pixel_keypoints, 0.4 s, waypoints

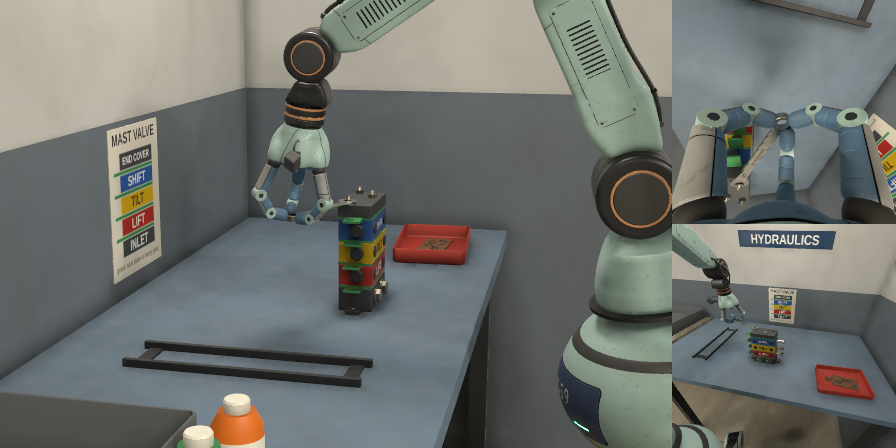R -69 -5 1528, -14 94 31, -81 -29 51, 13, tips 0 -17 131, 13 6 130, -8 9 131. Base. Camera 505, 0 -98 -22

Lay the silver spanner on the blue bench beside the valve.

R454377506449493509440488506t499512494i486491489m514491483
